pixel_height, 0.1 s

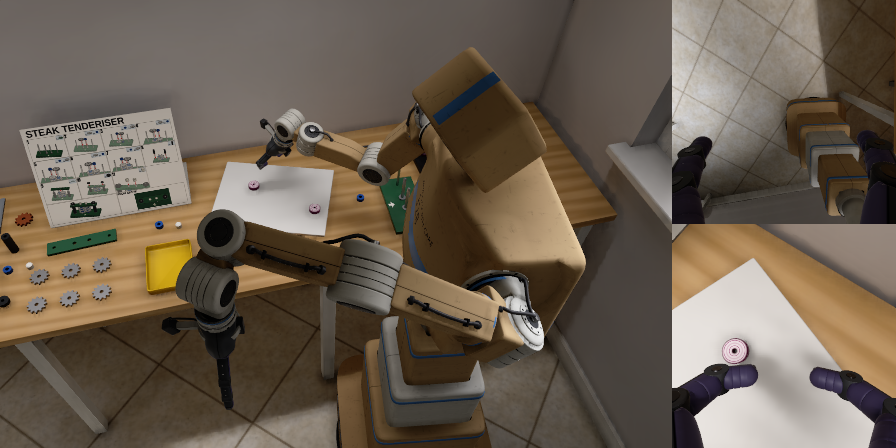R -186 1240 1278, -31 90 32, 70 -1 71, 41, tips 0 -29 130, 0 28 130. L -170 898 434, 0 100 0, -8 0 100, 126, tips 0 75 146, 0 -74 147. Base. Camera 1336, 1 77 64, 100 -1 0

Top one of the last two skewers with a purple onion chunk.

R256168081500486503499t500500500i500500500 L229360438500500500500
